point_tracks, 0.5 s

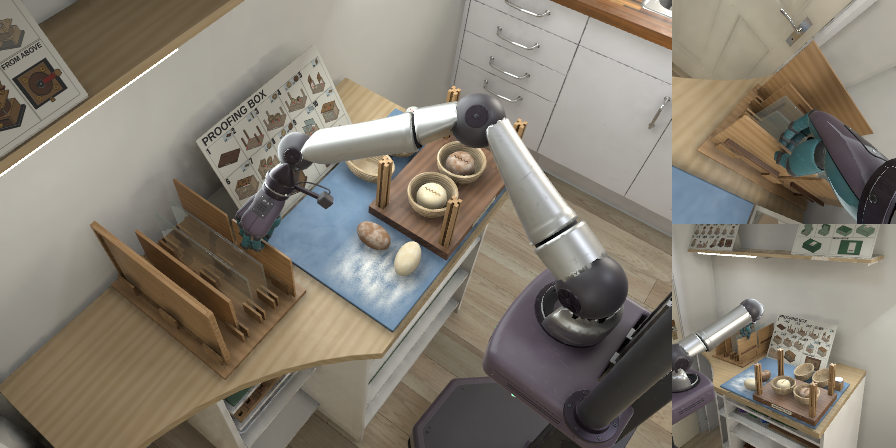R -161 39 1336, -13 48 87, -62 65 -45, 0, tips 16 41 124, 21 56 122, 4 55 121, -10 40 66, -22 39 59. Base. Camera 1283, -1 -57 -82
0: (262.3, 213.7, 1.232)
1: (264.0, 237.7, 1.341)
2: (257.9, 243.8, 1.332)
3: (0.016, 0.041, 0.124)
4: (0.021, 0.056, 0.122)
5: (0.004, 0.055, 0.121)
6: (-0.010, 0.040, 0.066)
7: (-0.022, 0.039, 0.059)
base: (0.000, 0.000, 0.000)

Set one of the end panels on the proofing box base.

0: (263.0, 192.2, 1.192)
1: (265.8, 218.5, 1.302)
2: (259.0, 224.4, 1.293)
3: (0.018, 0.058, 0.117)
4: (0.020, 0.048, 0.119)
5: (0.004, 0.048, 0.117)
7: (-0.021, 0.039, 0.060)
